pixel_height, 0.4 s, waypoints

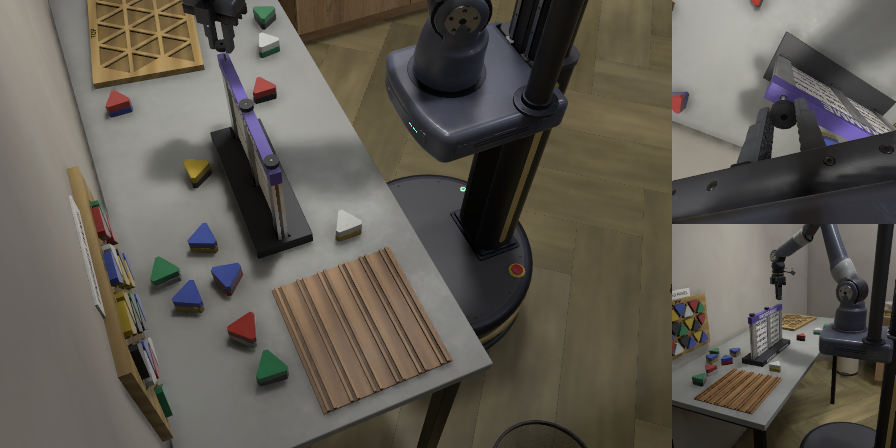R -232 883 1056, 0 100 -1, 93 -1 -37, 25. Base. Camera 1167, -1 82 57, 100 1 0

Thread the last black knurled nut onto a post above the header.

R222047273500500500475 B500500500
